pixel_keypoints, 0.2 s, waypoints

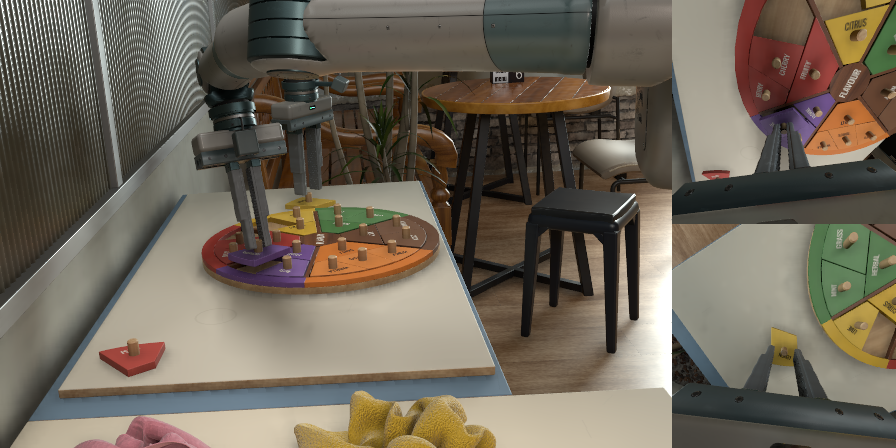R -53 -73 1582, 6 96 29, -59 27 -76, 36. L -116 24 1219, 19 98 -1, 91 -17 39, 11. Base. Camera 1198, -6 -96 -29

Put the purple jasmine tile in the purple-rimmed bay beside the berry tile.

R468359502480446502463457502 L407417503428533501415537505 B500500500
